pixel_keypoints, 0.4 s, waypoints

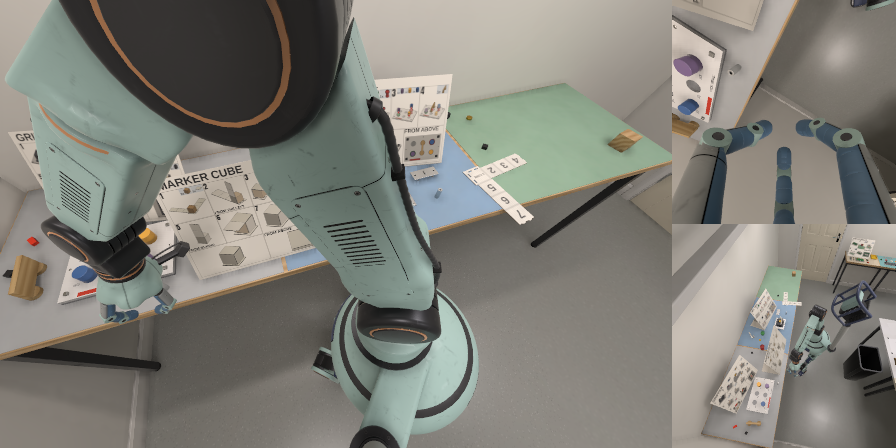R -379 161 503, -30 63 72, 36 77 -52, 32, tips 0 -24 146, 21 12 146, -21 12 146. Base. Head -63 57. Camera 708, 0 -54 -84

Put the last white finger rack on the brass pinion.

R297467494314496509301528509t500500500i500500500m501499500 B500500500 E501500
